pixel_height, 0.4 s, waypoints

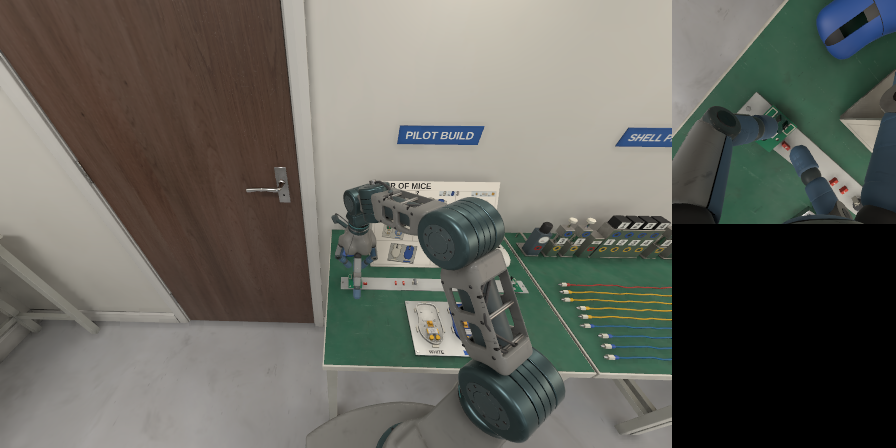R 64 633 550, 0 100 5, 100 0 -3, 24, tips 0 -22 158, 124 0 138, 0 22 158, -124 0 138. Base. Camera 707, 0 64 76, 100 0 0

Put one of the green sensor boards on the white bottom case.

R354271033500499500500t500500500i500500499m500500500r500500500 B500500500
